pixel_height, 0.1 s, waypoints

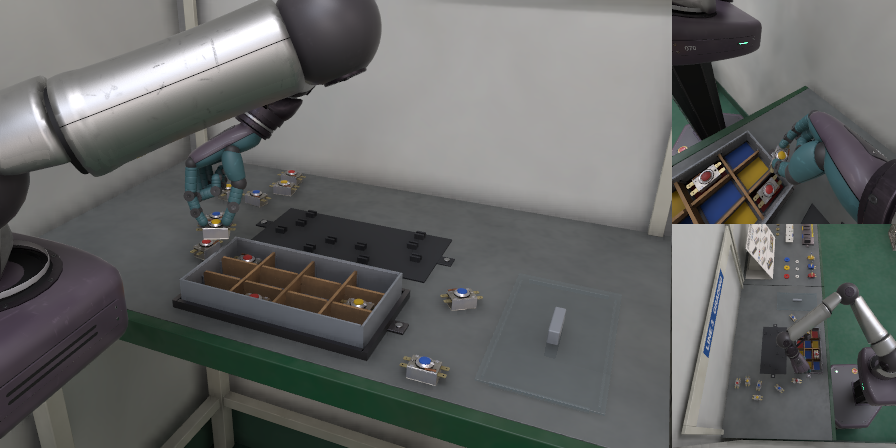R -172 405 865, 1 94 -33, -100 0 -2, 10, tips 15 29 124, 15 63 125, 7 44 64, -10 43 58, -22 42 52. Camera 501, 0 43 90, 100 0 0

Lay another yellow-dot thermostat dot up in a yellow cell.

R234226098499514500490t500504499i501495499m500500500r500500499l501499502
